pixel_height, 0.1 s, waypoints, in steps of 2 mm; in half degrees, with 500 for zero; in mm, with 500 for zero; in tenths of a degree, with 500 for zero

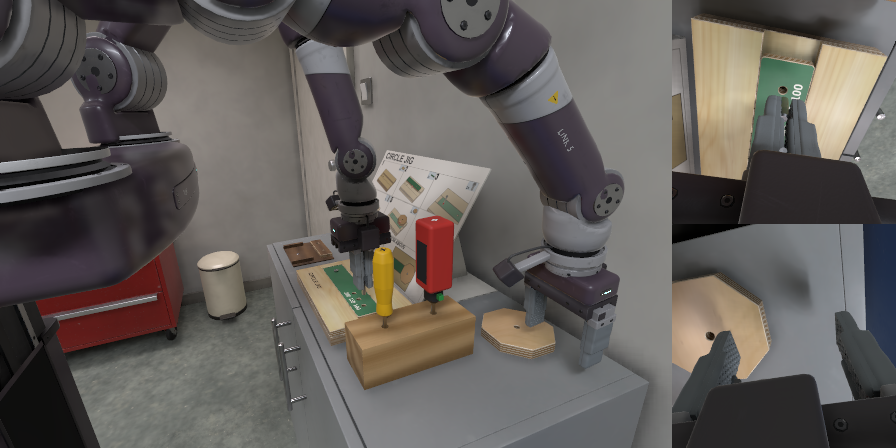R 305 329 412, 10 99 10, 31 7 -95, 78. L 29 297 556, 1 100 1, -95 1 -33, 7. Base. Camera 1183, -2 32 95, 100 7 0

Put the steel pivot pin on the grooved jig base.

R559335426500500500500 L362279443499500500493 B500500500
